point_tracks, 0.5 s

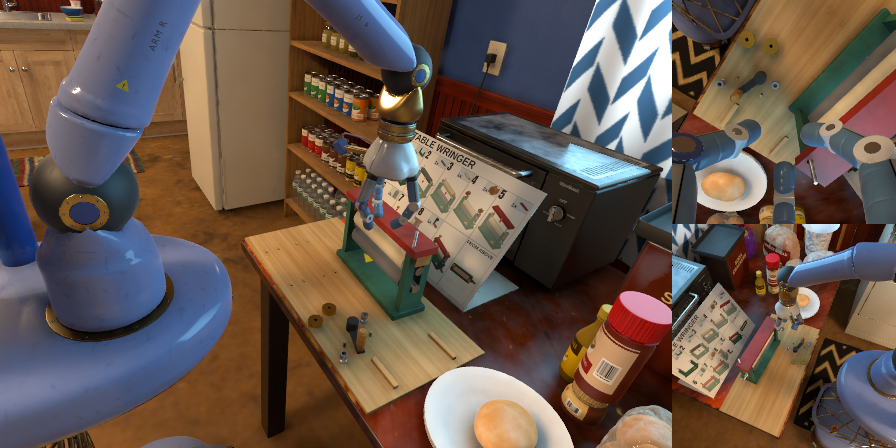R 81 -11 734, -9 85 52, 78 -27 57, 35, tips 0 -29 147, 21 12 147, -20 12 147. Base. Camera 606, 9 -85 -51
0: (391.4, 153.4, 0.672)
1: (369.4, 220.8, 0.719)
2: (391.7, 212.8, 0.750)
3: (0.000, -0.029, 0.147)
4: (0.021, 0.012, 0.147)
5: (-0.020, 0.012, 0.147)
base: (0.000, 0.000, 0.000)

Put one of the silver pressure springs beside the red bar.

0: (367.3, 217.7, 0.629)
1: (353.8, 282.4, 0.683)
2: (362.1, 276.3, 0.699)
3: (0.000, -0.011, 0.141)
4: (0.002, 0.001, 0.137)
5: (-0.001, 0.000, 0.137)
